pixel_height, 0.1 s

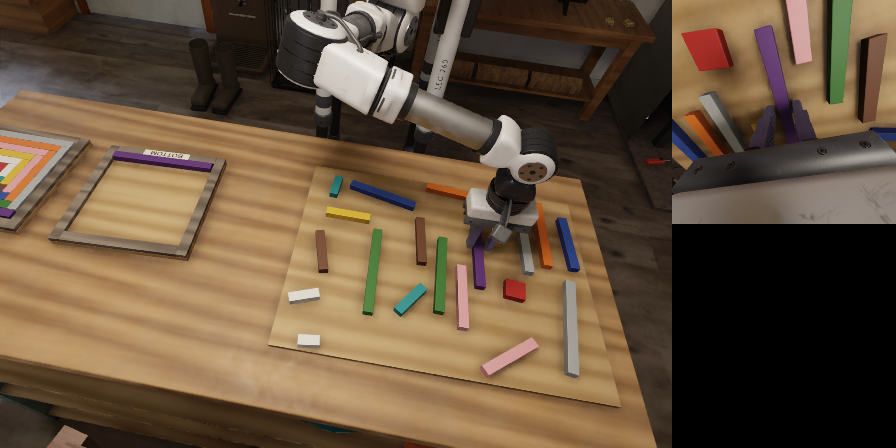R 313 610 439, 0 100 0, -99 0 15, 25. Base. Camera 641, 5 79 61, 100 -6 0

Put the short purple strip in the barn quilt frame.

R479241031500500500484
